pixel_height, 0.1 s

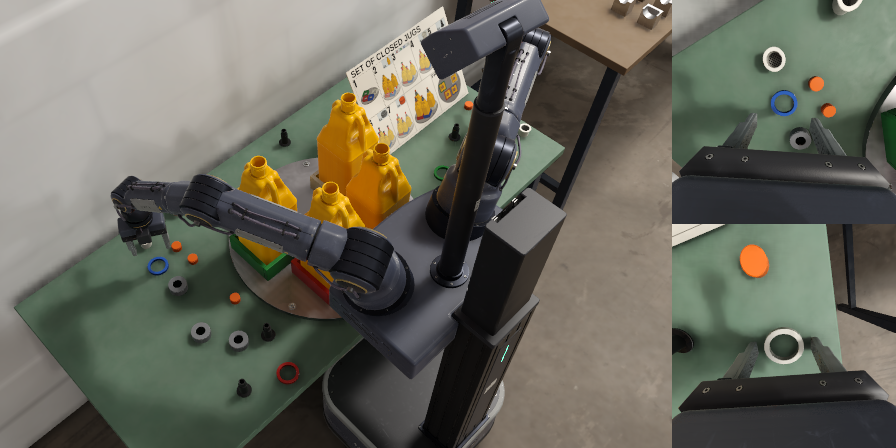R 496 1621 1556, 0 100 0, 84 0 54, 76. L -490 1537 1027, 0 100 0, 97 0 26, 76. Base. Camera 1620, 0 81 58, 100 0 0

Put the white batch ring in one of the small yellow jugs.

R494121000500500500460 L150246083 B500500500
